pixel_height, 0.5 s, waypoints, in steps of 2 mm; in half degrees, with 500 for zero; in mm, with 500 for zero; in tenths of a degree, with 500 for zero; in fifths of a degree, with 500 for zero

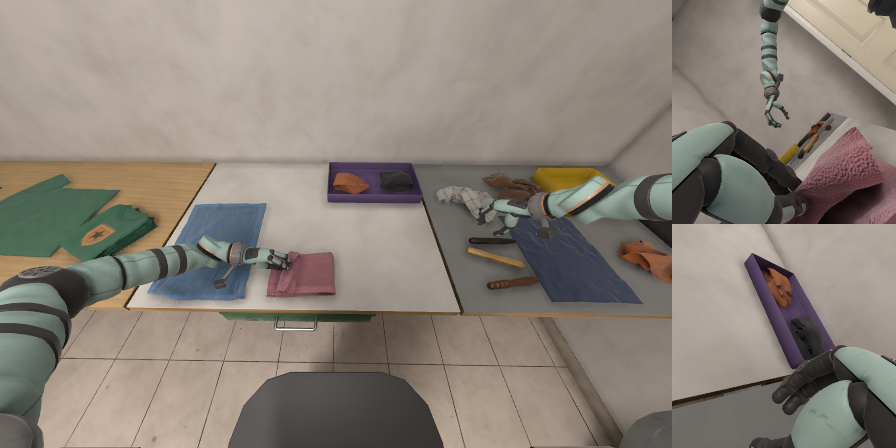R 414 460 392, -1 100 3, -51 -3 86, 32, tips 13 17 104, 17 61 105, 3 62 105. L -148 567 332, 67 74 1, -74 67 -2, 3, tips 12 -32 104, 18 -46 106, 4 -49 106. Base. Head 0 45. Camera 1437, 0 75 66, 100 0 0

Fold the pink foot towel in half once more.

R488226488500500500501t500500500i500501500m500500500 L283266437500500500539t500519501i500479499m500483499 B500500500 E500500
